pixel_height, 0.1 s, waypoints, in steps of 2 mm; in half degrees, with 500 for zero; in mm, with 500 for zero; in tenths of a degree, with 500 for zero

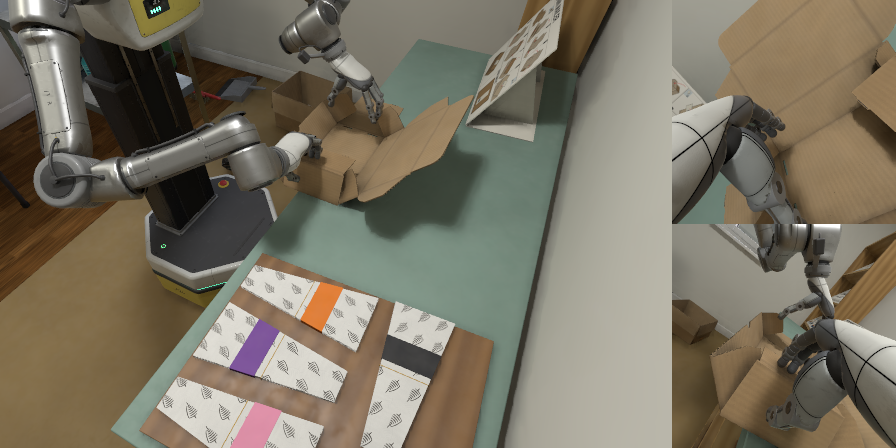R -83 655 742, 20 91 37, 42 -42 81, 53, tips 13 16 134, 25 85 135, 7 85 135, -11 86 131. L 48 628 922, -1 100 0, -91 0 41, 104, tips 8 17 129, 25 -112 135, 7 -111 135, -11 -112 131. Base. Camera 1525, 0 76 65, 100 0 0

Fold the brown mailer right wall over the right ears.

R300164434501500500498t500500500i500500500m500496500r500501500 L351124429499499501498t501491504i500503500m500502500r500502500 B500500499
